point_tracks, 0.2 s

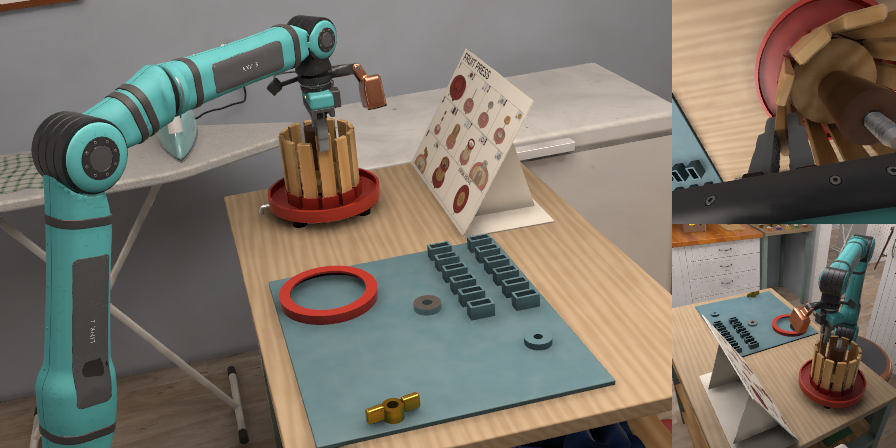R -27 -166 1842, 11 90 43, -20 -41 89, 10. Base. Camera 820, -11 -90 -43
0: (315.4, 87.4, 1.790)
1: (323.5, 145.3, 1.828)
2: (320.8, 140.6, 1.855)
base: (0.000, 0.000, 0.000)

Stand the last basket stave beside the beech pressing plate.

0: (316.0, 95.4, 1.797)
1: (323.6, 152.0, 1.840)
2: (321.8, 148.8, 1.858)
